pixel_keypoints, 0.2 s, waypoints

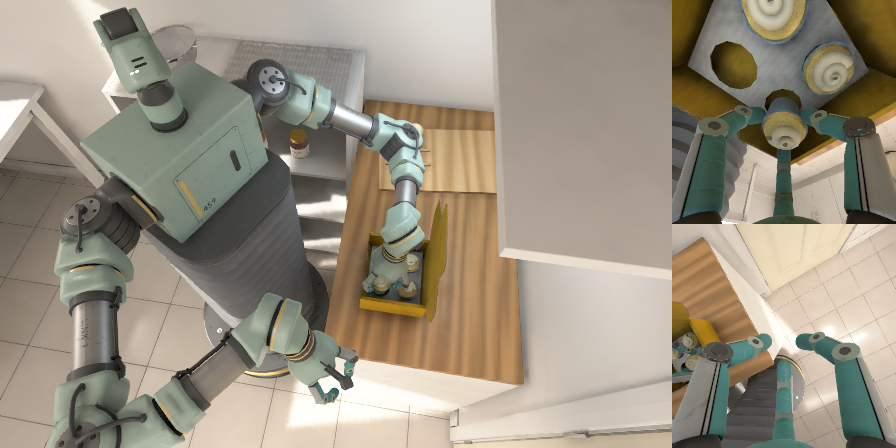R -1 298 785, 39 62 68, -88 48 6, 33, tips 0 -25 147, 21 12 147, -22 12 147. L 122 151 1080, -9 55 83, 89 41 -17, 49, tips 0 31 146, 27 -16 146, -29 -17 146. Base. Camera 1099, -2 -49 -87

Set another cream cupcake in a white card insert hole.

R472691500512717499486738500t500500500i500500500m500500500 L553557523552594522535582519t500497499i496502499m505503499 B500500500
